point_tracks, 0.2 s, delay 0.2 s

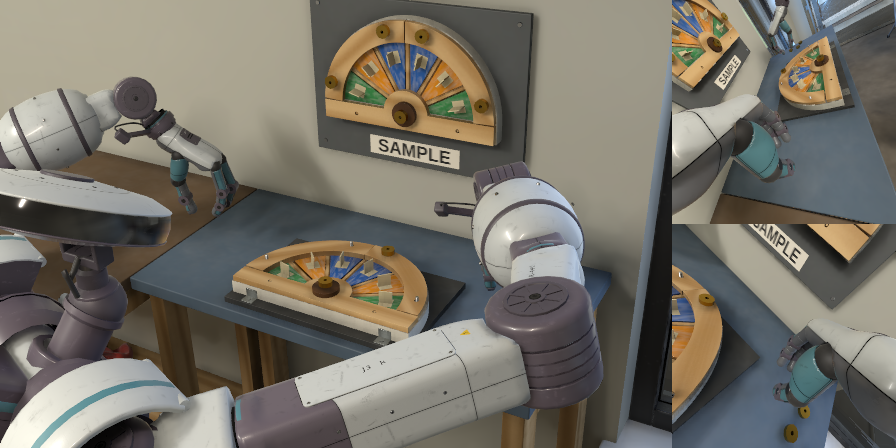R 279 85 1595, 6 87 48, 22 -48 85, 32, tips 21 32 153, 34 84 154, 9 85 154. L -263 -38 1784, 5 87 49, -99 0 11, 32, tips 22 -32 154, 34 -84 155, 9 -84 155. Camera 1755, -5 -88 -48
0: (492.7, 211.8, 1.537)
1: (489.7, 278.5, 1.573)
2: (491.8, 263.1, 1.617)
3: (0.021, 0.032, 0.153)
4: (0.034, 0.084, 0.154)
5: (0.009, 0.085, 0.154)
10: (196.1, 149.4, 1.726)
11: (191.0, 204.0, 1.787)
12: (216.4, 204.0, 1.781)
13: (0.022, -0.032, 0.154)
14: (0.034, -0.084, 0.155)
15: (0.009, -0.084, 0.155)

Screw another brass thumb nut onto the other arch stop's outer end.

0: (538.7, 226.1, 1.507)
1: (539.3, 293.1, 1.545)
2: (528.6, 276.9, 1.589)
3: (0.022, 0.032, 0.153)
10: (196.4, 148.9, 1.726)
11: (191.3, 203.5, 1.787)
12: (216.7, 203.6, 1.781)
